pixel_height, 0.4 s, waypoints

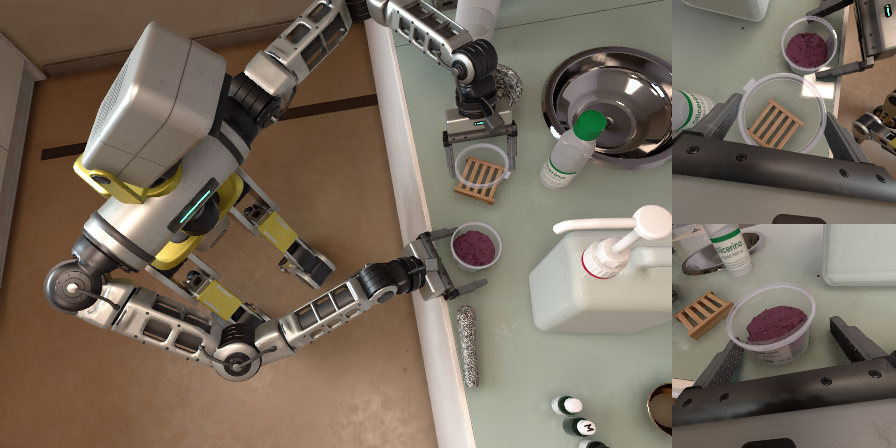R 153 945 294, 86 39 33, 36 0 -93, 109. L 183 838 443, 15 86 -49, -99 16 -2, 99. Camera 968, -11 92 37, 99 12 0

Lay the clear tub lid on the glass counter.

R448261041 L519190125501450524478
